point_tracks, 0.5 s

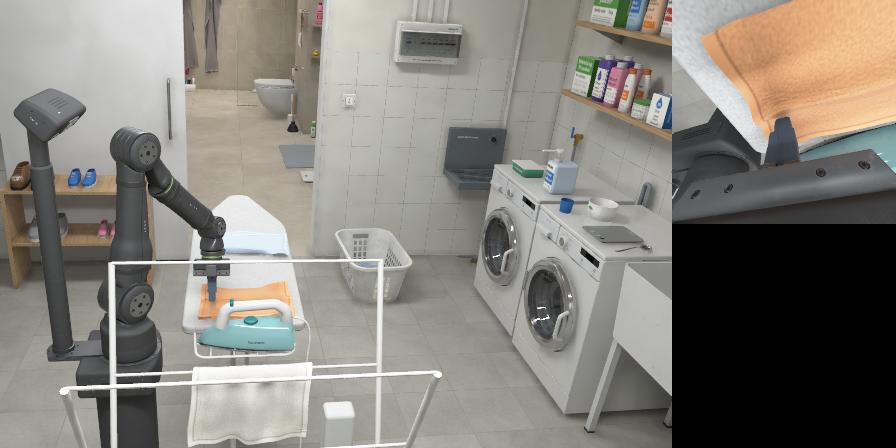R -391 231 1958, -2 99 15, 99 0 14, 0. Camera 1928, 7 -92 -39
0: (210.9, 258.9, 1.940)
1: (208.0, 296.2, 1.957)
2: (214.4, 296.1, 1.959)

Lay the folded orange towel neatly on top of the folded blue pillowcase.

0: (227.0, 232.2, 1.978)
1: (223.5, 266.9, 2.015)
2: (229.4, 267.6, 2.013)
